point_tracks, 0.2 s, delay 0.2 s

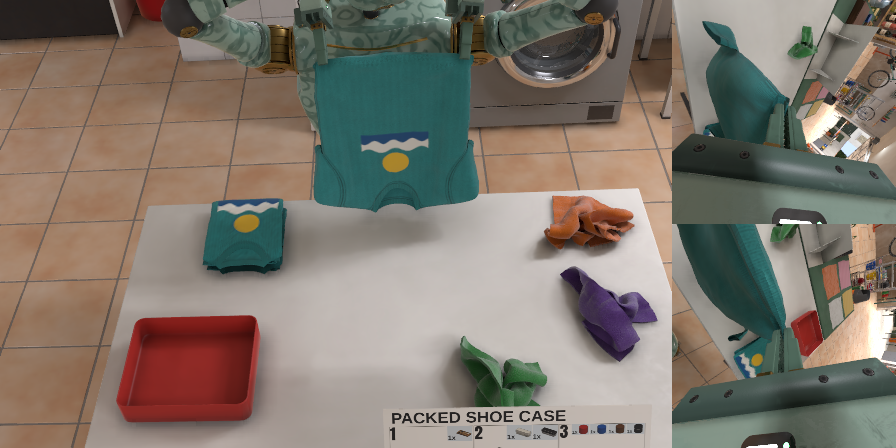R -27 -343 1806, 14 99 -2, -18 1 -98, 3. L 265 -350 1783, -8 100 1, 2 1 -100, 3. Base. Camera 1455, -8 -71 -71
0: (314.2, 2.0, 1.808)
1: (323.0, 59.7, 1.817)
2: (320.9, 57.7, 1.795)
10: (468.0, -5.2, 1.782)
11: (464.5, 51.9, 1.772)
12: (462.6, 54.0, 1.795)
base: (0.000, 0.000, 0.000)

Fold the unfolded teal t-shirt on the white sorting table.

0: (315.1, -6.1, 1.833)
1: (323.4, 50.8, 1.841)
2: (321.4, 48.9, 1.821)
10: (466.9, -13.9, 1.807)
11: (463.4, 42.5, 1.798)
12: (461.8, 44.4, 1.818)
